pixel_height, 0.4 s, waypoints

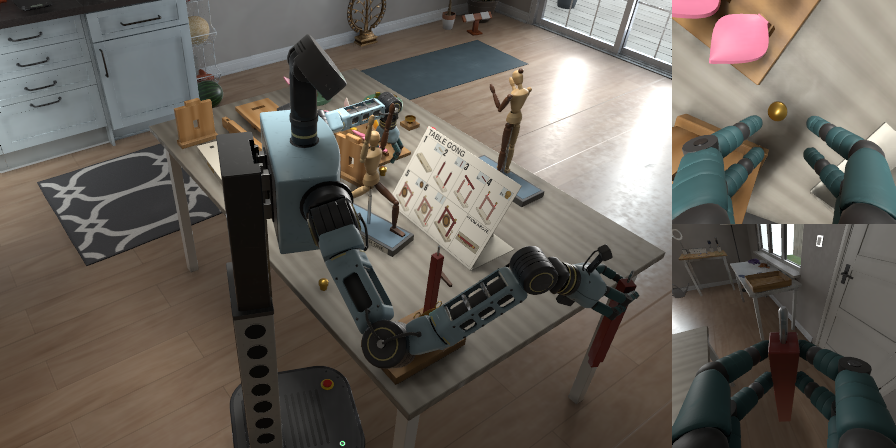R 565 830 839, 90 41 14, 15 0 -99, 17, tips 19 -17 130, 19 16 131, -19 17 131, -19 -16 130. L 197 1171 1892, 2 99 12, 95 1 -30, 42, tips 19 29 131, 19 -29 131, -19 -29 131, -19 29 131. Base. Camera 1266, 1 62 79, 100 -1 0

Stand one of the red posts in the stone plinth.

R620294437500500500485t500526487i500459470m500458469r500541471 L384156086505472498500t500500500i500500500m500500500r500500500 B500500500
